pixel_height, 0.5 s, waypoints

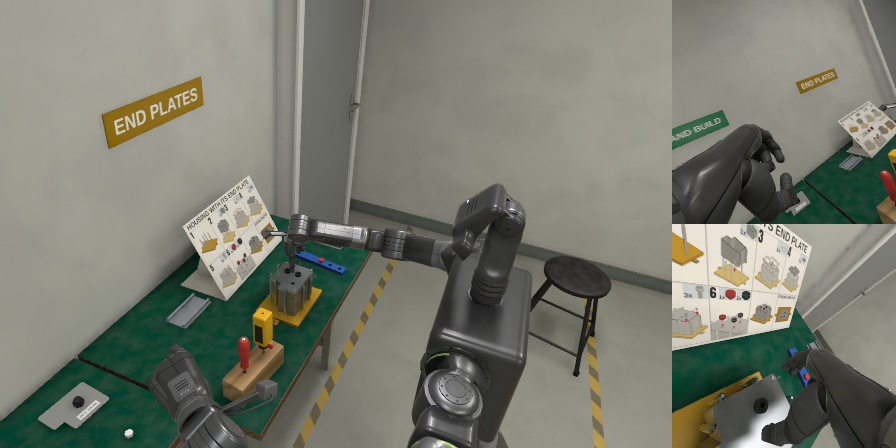R -86 987 1295, 1 100 -2, -18 2 98, 82, tips 15 0 124, 23 97 126, 6 97 126, -10 40 66, -21 39 60. L -216 691 562, -22 75 62, 59 61 -53, 7, tips 18 -31 106, 18 -63 108, 6 -44 74, -10 -40 66, -21 -39 60. Base. Camera 1138, 4 54 84, 100 -7 0

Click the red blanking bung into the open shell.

R305245143494483498456t500524500i500480500m500477500r500500500l500500500 L186372447500500500500t500500500i500501500m500500500r500501499l500500500 B500500500
